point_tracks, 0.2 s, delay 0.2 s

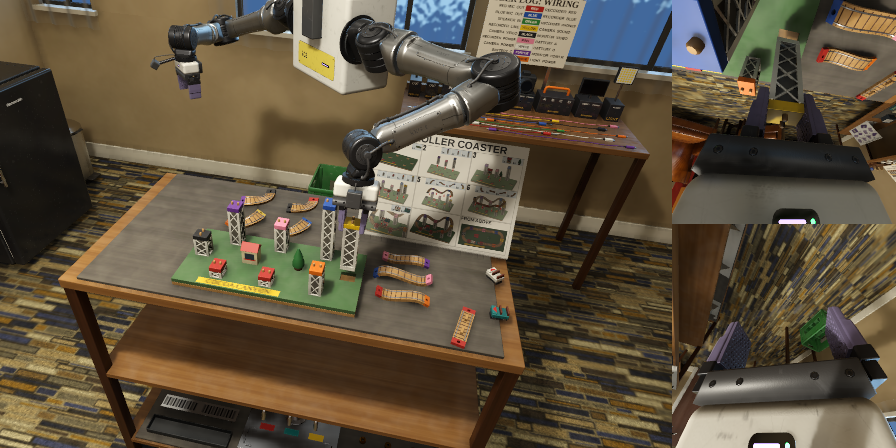R -507 -465 1577, -6 81 58, -56 -51 65, 94. L 37 2 1020, -10 90 41, 98 16 -12, 35. Base. Camera 782, 6 -81 -58
0: (184.3, 53.6, 1.507)
1: (194.8, 94.4, 1.540)
2: (183.4, 83.9, 1.615)
10: (357.9, 172.8, 0.970)
11: (363.8, 225.7, 1.016)
12: (339.5, 221.7, 1.023)
base: (0.000, 0.000, 0.000)

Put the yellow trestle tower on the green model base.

0: (184.3, 53.5, 1.507)
1: (194.7, 94.4, 1.540)
2: (183.3, 83.9, 1.615)
10: (357.6, 183.5, 0.985)
11: (355.7, 233.8, 1.033)
12: (347.0, 232.4, 1.036)
